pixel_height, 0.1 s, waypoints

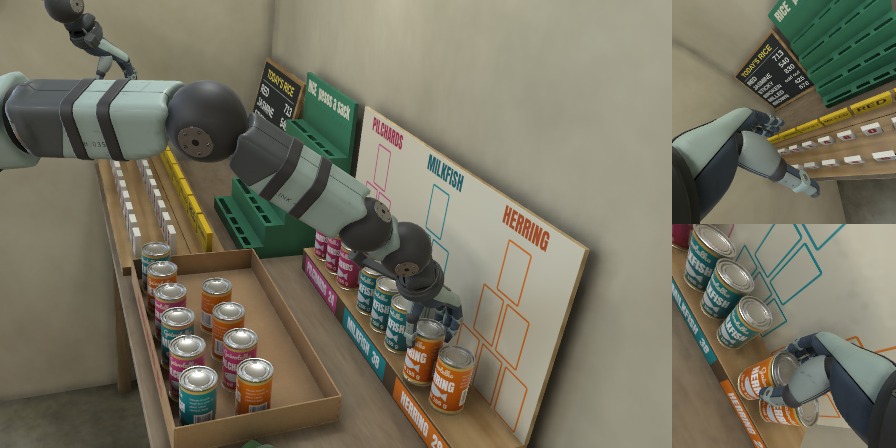R 195 535 791, 0 100 0, 77 0 64, 45, tips 12 10 104, 18 67 105, 3 69 106, -10 64 102. L -436 361 1344, 0 100 0, -61 0 -79, 81, tips 13 10 103, 18 -89 104, 3 -89 105, -11 -90 102. Base. Camera 669, 5 42 91, 99 -11 0

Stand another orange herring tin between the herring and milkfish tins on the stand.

R429337125501508500485t500524495i500487498m500492498r501497500 L114090307500500500500 B500500500
